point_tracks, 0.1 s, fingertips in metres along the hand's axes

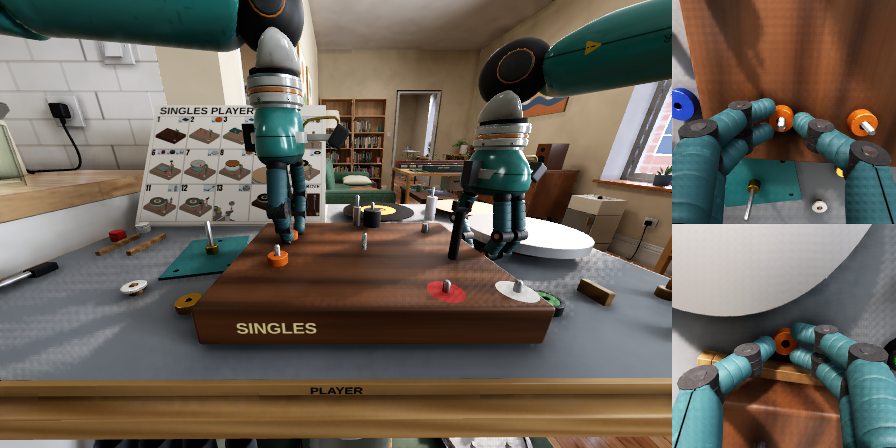R 217 40 346, 0 95 30, 26 29 -92, 11, tips 0 -16 145, 12 14 146, -12 12 147. L -65 5 310, 2 94 35, 0 35 -94, 14, tips 0 16 145, 12 -15 147, -12 -16 147. Base. Head 0 19. Camera 178, 0 -95 -32
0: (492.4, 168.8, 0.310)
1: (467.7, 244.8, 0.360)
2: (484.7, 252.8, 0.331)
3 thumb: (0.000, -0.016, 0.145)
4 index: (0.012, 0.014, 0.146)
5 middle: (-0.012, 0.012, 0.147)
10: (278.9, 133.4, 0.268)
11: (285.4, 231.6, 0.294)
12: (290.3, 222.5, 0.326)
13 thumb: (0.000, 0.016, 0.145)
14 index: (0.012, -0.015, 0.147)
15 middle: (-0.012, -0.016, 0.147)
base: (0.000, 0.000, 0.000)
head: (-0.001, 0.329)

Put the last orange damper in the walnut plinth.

0: (494.0, 162.1, 0.307)
1: (471.7, 240.9, 0.352)
2: (482.7, 245.8, 0.334)
3 thumb: (0.000, -0.007, 0.142)
4 index: (0.012, 0.008, 0.144)
5 middle: (-0.012, 0.006, 0.144)
10: (278.8, 131.6, 0.267)
11: (284.7, 231.1, 0.290)
12: (290.6, 220.4, 0.328)
13 thumb: (0.000, 0.020, 0.145)
14 index: (0.012, -0.019, 0.147)
15 middle: (-0.012, -0.020, 0.147)
